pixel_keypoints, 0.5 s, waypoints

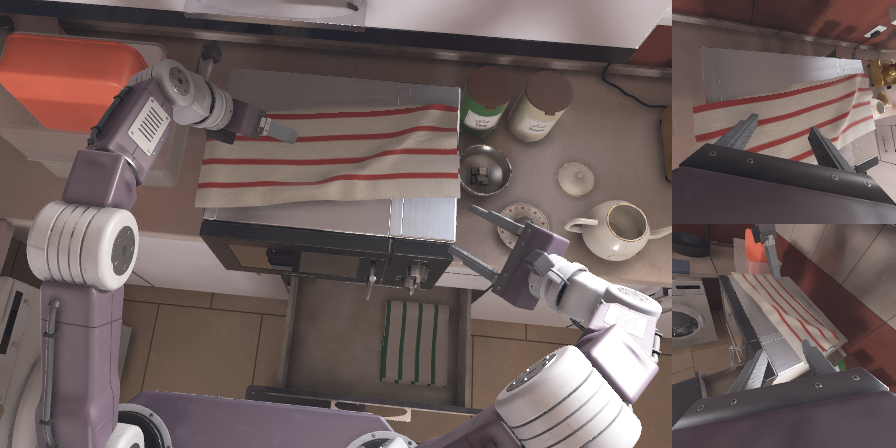R 207 13 865, -55 -39 74, 41 -90 -18, 60. L -119 -169 980, 45 5 89, 84 33 -44, 86. Camera 2122, 0 -32 -95

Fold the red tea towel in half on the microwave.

R683612485613592493630518478 L405339492467397490425335493
